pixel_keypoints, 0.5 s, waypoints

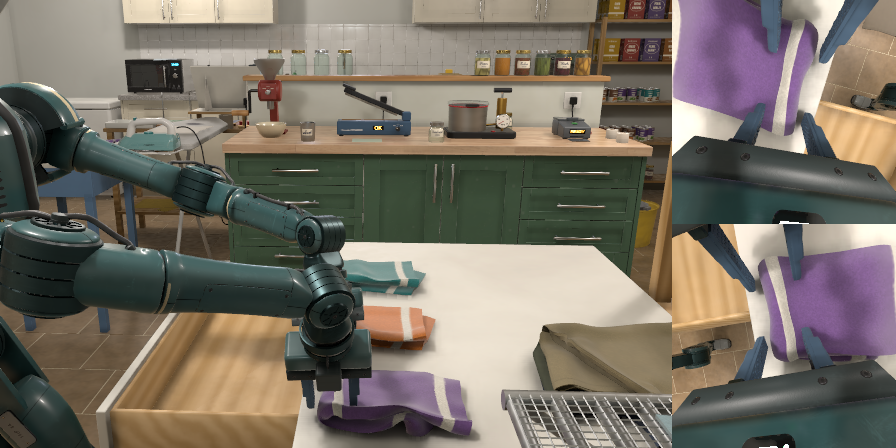R -6 245 867, 4 76 64, 100 -4 -2, 49. L -4 225 953, 9 100 -3, -99 10 5, 52. Base. Camera 1312, 0 -96 -28

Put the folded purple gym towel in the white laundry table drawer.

R491678500473758500517756500 L489601501476718500517713501 B500500500
